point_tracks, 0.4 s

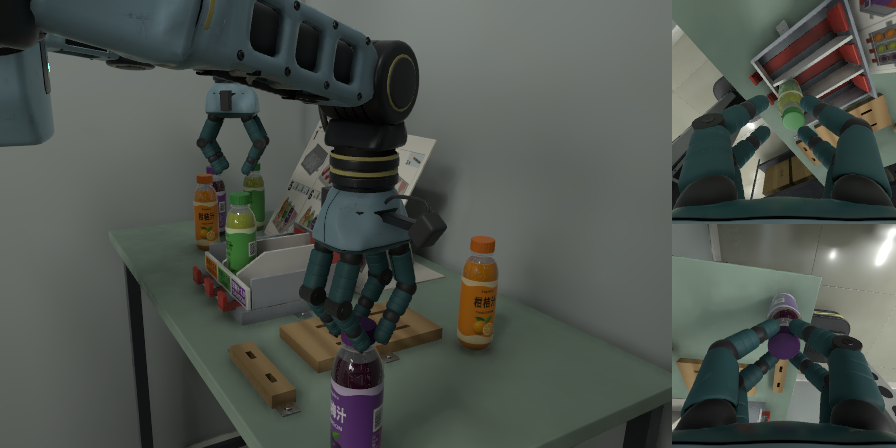R 22 95 541, -2 96 27, -79 15 -59, 8, tips 19 -12 130, 19 12 131, -19 12 131, -19 -13 130. L -169 -100 973, -1 96 27, 100 3 -7, 29, tips 19 23 131, 19 -22 131, -19 -23 131, -19 23 131. Base. Camera 397, 1 -96 -27
0: (362.1, 199.1, 0.508)
1: (369.5, 320.9, 0.549)
2: (346.5, 328.7, 0.533)
3: (0.019, -0.012, 0.130)
4: (0.019, 0.012, 0.131)
5: (-0.019, 0.012, 0.131)
6: (-0.019, -0.013, 0.130)
10: (231.1, 89.7, 0.941)
11: (248.4, 163.6, 0.972)
12: (219.3, 162.9, 0.975)
13: (0.019, 0.023, 0.131)
14: (0.019, -0.022, 0.131)
15: (-0.019, -0.023, 0.131)
16: (-0.019, 0.023, 0.131)
base: (0.000, 0.000, 0.000)

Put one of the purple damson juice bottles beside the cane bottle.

0: (349.5, 136.0, 0.521)
1: (355.0, 260.4, 0.560)
2: (338.6, 264.5, 0.548)
3: (0.018, -0.008, 0.129)
4: (0.019, 0.006, 0.129)
5: (-0.019, 0.007, 0.128)
6: (-0.019, -0.008, 0.128)
10: (212.2, 79.7, 1.066)
11: (225.5, 146.2, 1.089)
12: (204.0, 144.3, 1.108)
14: (0.019, -0.023, 0.131)
